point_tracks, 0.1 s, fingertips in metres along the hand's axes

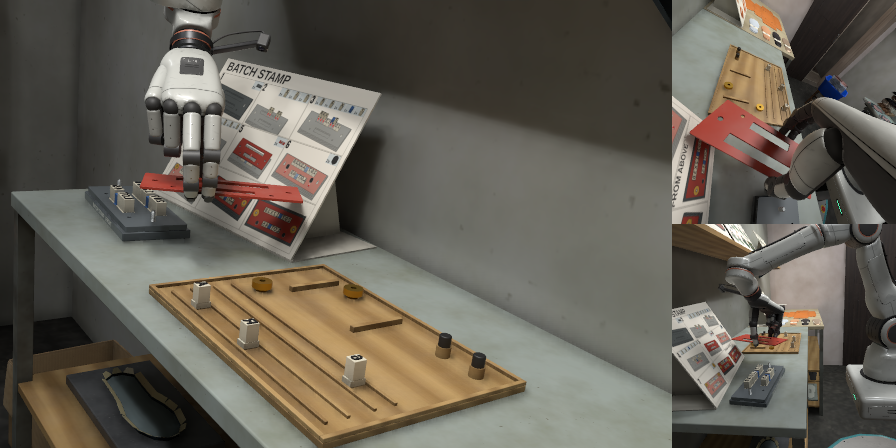R -203 -66 1146, -8 96 26, 15 27 -95, 86, tips 20 12 177, 33 119 178, 9 119 178, -15 61 79, -31 59 72. Base. Camera 388, 12 -95 -27
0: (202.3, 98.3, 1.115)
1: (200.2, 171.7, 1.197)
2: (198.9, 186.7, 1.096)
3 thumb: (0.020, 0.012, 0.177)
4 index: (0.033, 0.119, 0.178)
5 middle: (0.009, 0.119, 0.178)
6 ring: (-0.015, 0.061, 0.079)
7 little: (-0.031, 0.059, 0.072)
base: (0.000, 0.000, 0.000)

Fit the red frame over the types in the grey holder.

0: (185.5, 95.1, 1.146)
1: (190.4, 168.0, 1.221)
2: (173.3, 179.3, 1.134)
3 thumb: (0.022, 0.041, 0.174)
4 index: (0.032, 0.106, 0.177)
5 middle: (0.008, 0.103, 0.175)
